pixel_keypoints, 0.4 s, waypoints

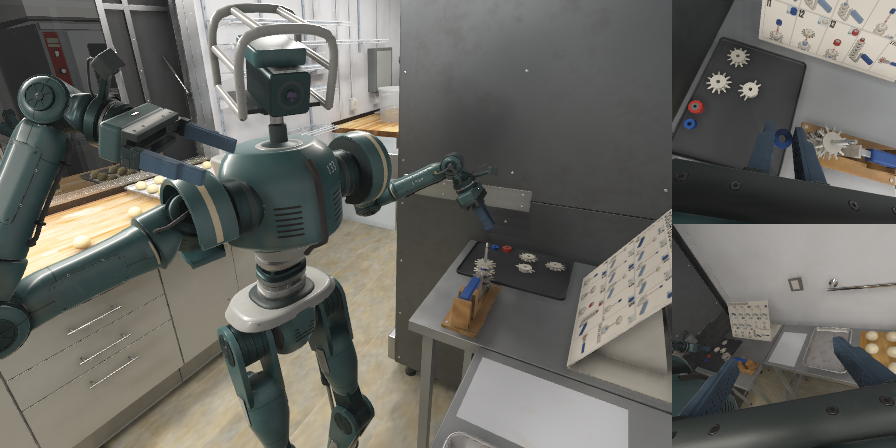R -165 -88 519, 95 32 8, -9 49 -87, 110. L 458 -3 1159, 54 84 6, -50 38 -78, 21. Base. Camera 677, -5 -91 -41

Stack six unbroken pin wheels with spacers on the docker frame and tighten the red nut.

R289355500 L631452438649511433653507416 B500500500
